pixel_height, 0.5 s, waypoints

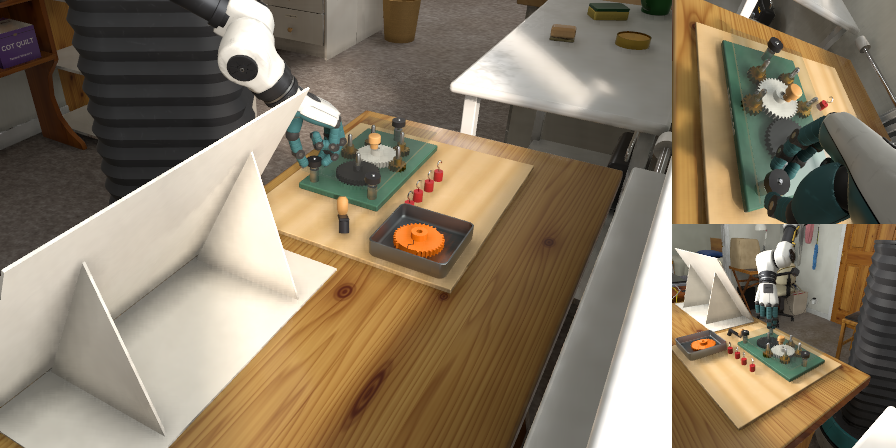R -34 487 924, 0 100 0, 93 0 38, 19, tips 15 30 124, 24 64 126, 6 64 125, -10 41 66, -21 39 59. Base. Camera 550, 0 56 83, 100 -1 0

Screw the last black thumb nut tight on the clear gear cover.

R313157063500551500481t503523492i498487496m500489495r500500495l501501495 B500500500
